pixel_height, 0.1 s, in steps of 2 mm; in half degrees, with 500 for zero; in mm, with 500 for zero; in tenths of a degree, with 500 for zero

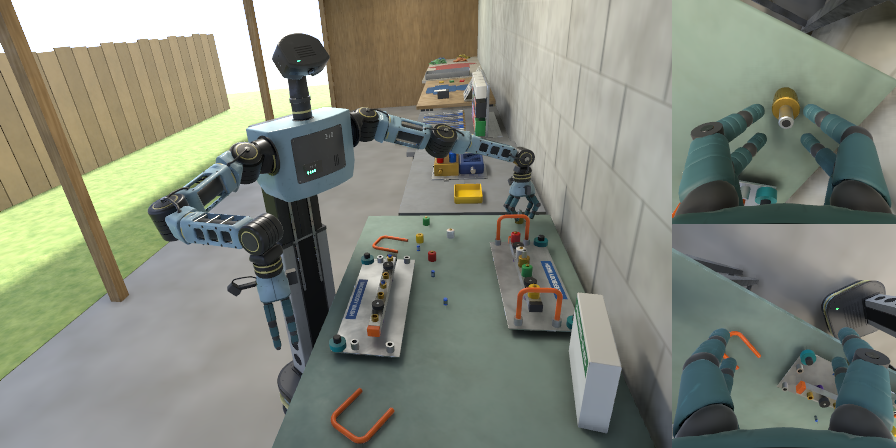R -193 577 748, 1 100 0, -26 0 97, 112, tips 18 -65 131, 19 65 131, -19 65 131, -19 -65 131. L 612 728 1440, 1 99 -11, 99 0 12, 40, tips 19 28 131, 19 -28 131, -19 -28 131, -19 28 131. Base. Camera 1607, -5 43 90, 99 12 0

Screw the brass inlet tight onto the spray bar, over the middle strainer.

R281325510t500501500i500499500m500500500r500500500 L521216435500500500499t500500500i500500500m500500500r500500500 B500500500
